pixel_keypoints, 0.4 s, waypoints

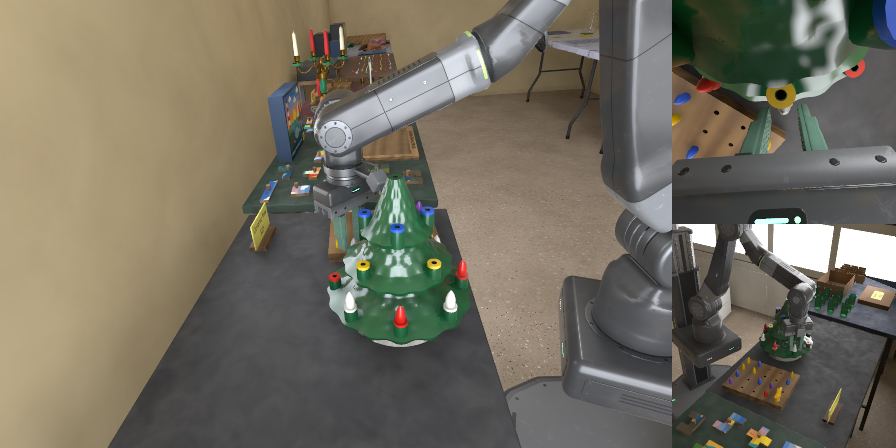R 28 27 701, 9 86 50, -77 38 -52, 29. Base. Camera 478, -9 -86 -50

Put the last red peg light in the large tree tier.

R504389581518469573500482575 B500500500
